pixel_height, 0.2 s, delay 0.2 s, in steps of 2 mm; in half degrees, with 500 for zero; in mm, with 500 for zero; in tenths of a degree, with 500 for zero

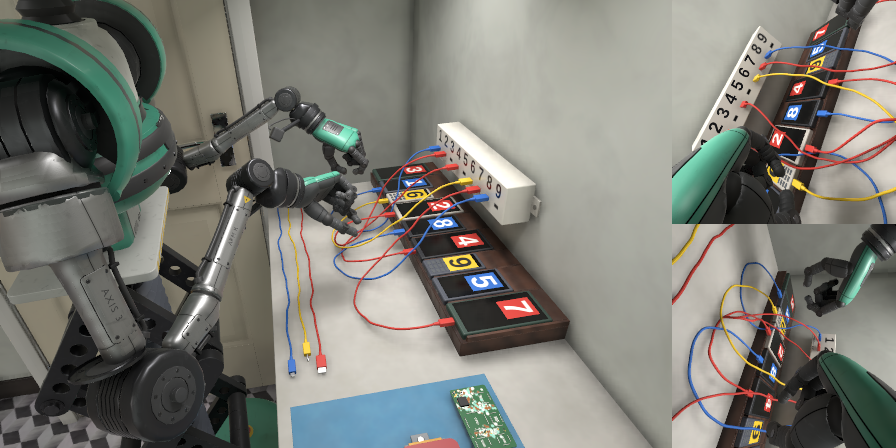R 4 431 696, 74 66 -15, 23 -4 97, 11, tips 15 28 125, 15 65 125, 6 44 74, -10 40 66, -22 39 59. L 9 444 936, 24 96 15, -87 14 47, 6, tips 18 -32 106, 18 -62 108, 6 -43 74, -10 -41 65, -21 -39 60. Base. Camera 1418, -3 52 85, 100 6 0

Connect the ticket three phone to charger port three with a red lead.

R347239489495535499501t500500500i500501500m500500499r500500500l500500500 L337178475505468507500t499500500i500500500m500499499r500500500l501500500 B500500500
